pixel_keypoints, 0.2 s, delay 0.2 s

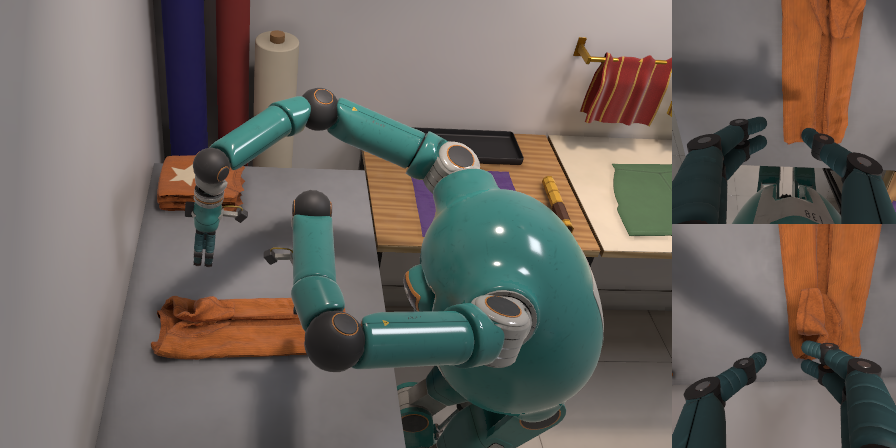R -288 61 1642, -17 75 64, 7 66 -75, 37, tips 0 -28 145, 12 27 146, -12 26 146. L -67 150 1524, -10 75 65, -5 -65 75, 38, tips 0 28 146, 12 -27 146, -12 -27 147. Base. Camera 1290, 9 -76 -65

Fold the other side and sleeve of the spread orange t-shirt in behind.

R372483511370537508368563503t500500500i500500500m500500500 L471545500466592501466627498t500500500i500500500m500500501
